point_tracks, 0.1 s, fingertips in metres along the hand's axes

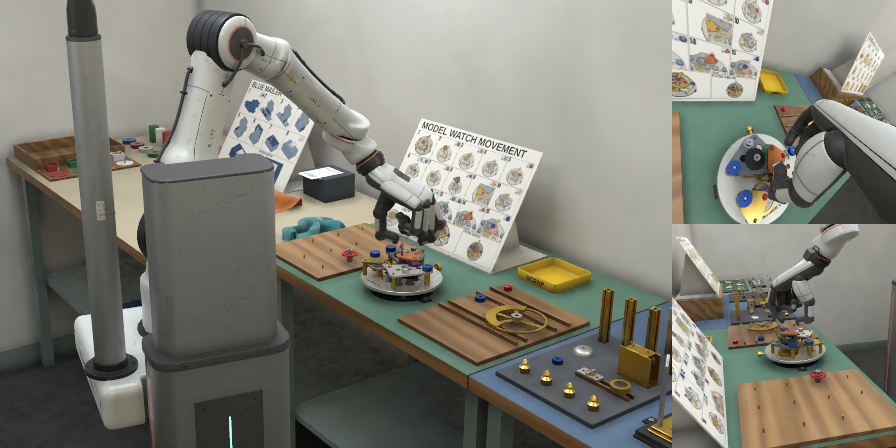R 157 47 2155, 0 94 33, 98 6 -19, 22, tips 24 36 155, 24 97 157, 9 62 105, -14 57 94, -30 56 84. Base. Camera 872, 0 -94 -34
0: (408.3, 191.8, 2.116)
1: (397.7, 243.8, 2.159)
2: (416.7, 245.1, 2.151)
3 thumb: (0.024, 0.036, 0.155)
4 index: (0.024, 0.097, 0.157)
5 middle: (0.009, 0.062, 0.105)
6 ring: (-0.014, 0.057, 0.094)
7 little: (-0.030, 0.056, 0.084)
base: (0.000, 0.000, 0.000)

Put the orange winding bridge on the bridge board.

0: (407.9, 194.3, 2.117)
1: (397.4, 246.1, 2.161)
2: (416.3, 247.4, 2.153)
3 thumb: (0.023, 0.036, 0.155)
4 index: (0.023, 0.097, 0.157)
